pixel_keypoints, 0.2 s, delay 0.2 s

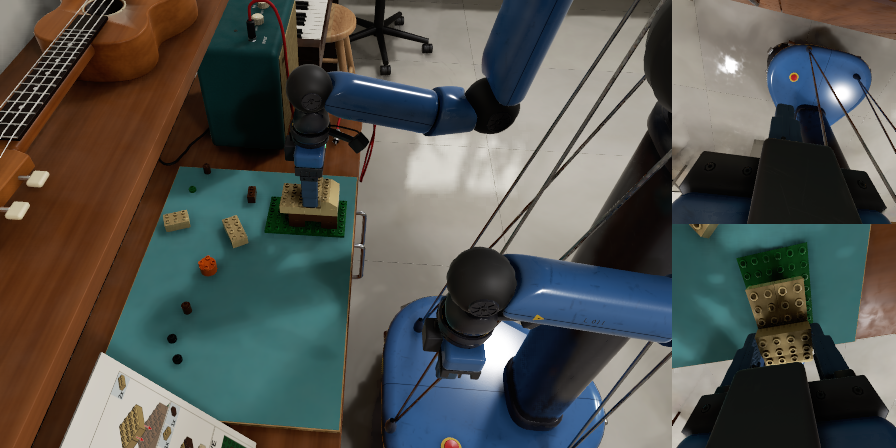R -46 -70 1002, -1 66 75, 7 -75 65, 62. L 160 210 751, -1 65 76, 7 -75 65, 0. Base. Camera 1510, 1 -65 -76

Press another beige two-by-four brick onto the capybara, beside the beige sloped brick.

R474376505473467508478428501 L625652500608703502609727498 B500500500
